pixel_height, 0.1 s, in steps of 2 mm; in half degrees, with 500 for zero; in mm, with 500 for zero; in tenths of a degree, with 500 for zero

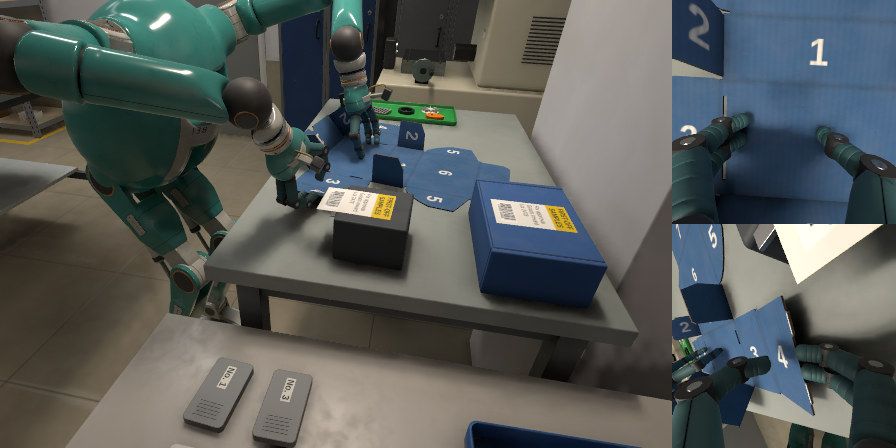R -27 361 690, 40 80 45, -49 60 -63, 26, tips 0 -21 130, 12 18 130, -12 24 132. L 87 376 948, 25 97 -7, -36 3 -93, 74, tips 0 44 145, 12 -45 146, -12 -49 145. Base. Camera 1246, 2 54 84, 100 -3 0

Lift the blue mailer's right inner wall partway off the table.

R319176450511489503497t500500500i500502500m500491498 L365151426502500501501t500502501i500500500m500504501 B500500500
